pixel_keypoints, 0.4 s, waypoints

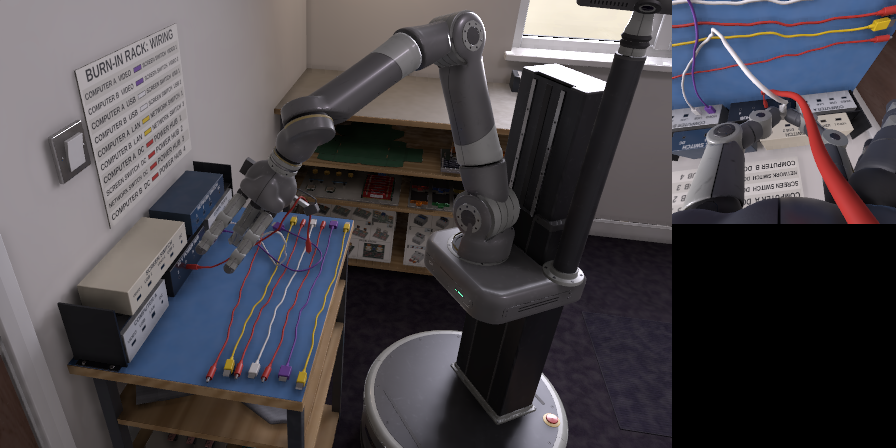R -191 22 1082, -51 73 46, -25 38 -89, 2, tips 0 -15 175, 30 127 155, 0 10 177, -30 126 156. Base. Camera 756, 3 -85 -52

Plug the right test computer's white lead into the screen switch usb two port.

R432448499406513497403517502t500535479i500500500m500449462 B500500500
